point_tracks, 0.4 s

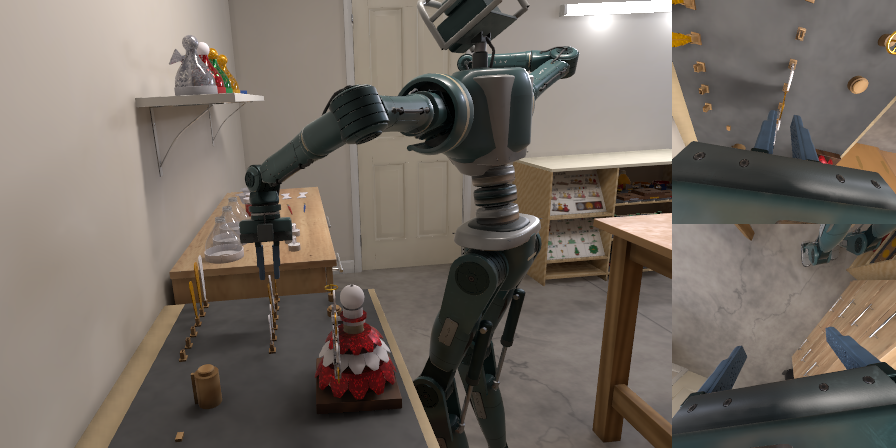R 459 -350 1657, 5 96 26, -64 23 -73, 110. L -146 109 1027, 6 99 9, 99 -6 8, 20. Base. Camera 1306, -5 -96 -26
0: (464.9, 89.4, 1.625)
1: (471.9, 123.1, 1.704)
2: (455.9, 126.0, 1.609)
10: (264.8, 218.4, 1.016)
11: (277.7, 271.9, 1.029)
12: (259.4, 273.2, 1.025)
base: (0.000, 0.000, 0.000)

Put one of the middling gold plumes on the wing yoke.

0: (464.8, 89.5, 1.625)
1: (471.8, 123.1, 1.704)
2: (455.8, 126.0, 1.609)
10: (265.9, 231.2, 1.017)
11: (278.8, 284.5, 1.030)
12: (260.5, 285.9, 1.027)
